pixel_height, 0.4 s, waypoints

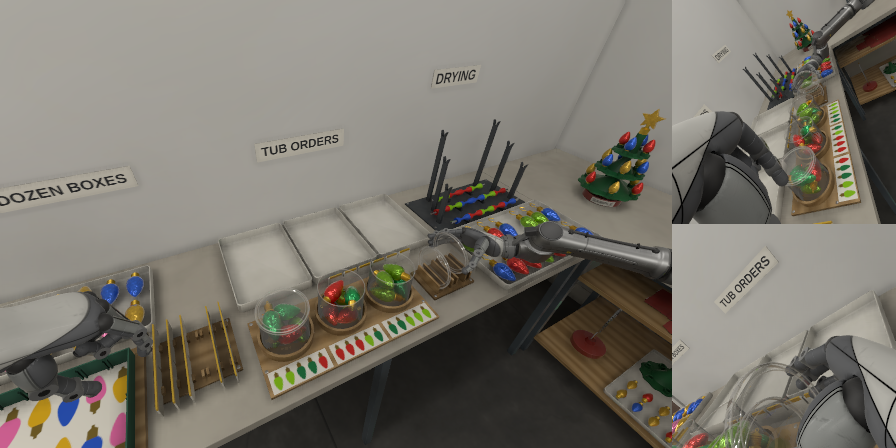R 318 583 615, -87 24 -44, -45 0 89, 104, tips 8 -14 130, 26 121 131, 6 117 133, -12 114 131. L -258 372 185, 11 99 13, -65 17 -74, 28, tips 14 -21 134, 17 -81 136, 7 -47 80, -11 -44 71. Base. Camera 685, 1 62 78, 100 -2 0

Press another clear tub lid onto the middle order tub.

R443232187522480489498t499525503i498477507m500491501r500496501 L116367314t499500500m500500499r500500500 B500500500
